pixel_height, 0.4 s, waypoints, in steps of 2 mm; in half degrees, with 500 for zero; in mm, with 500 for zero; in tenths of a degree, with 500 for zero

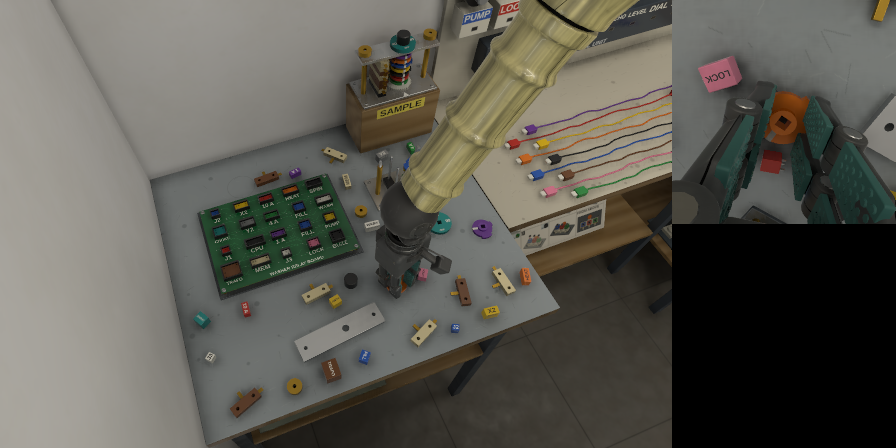R 100 834 412, 1 100 0, -75 1 -66, 24. Base. Camera 1679, -1 84 54, 100 2 0

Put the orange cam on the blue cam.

R396278422500500499485 B500500500
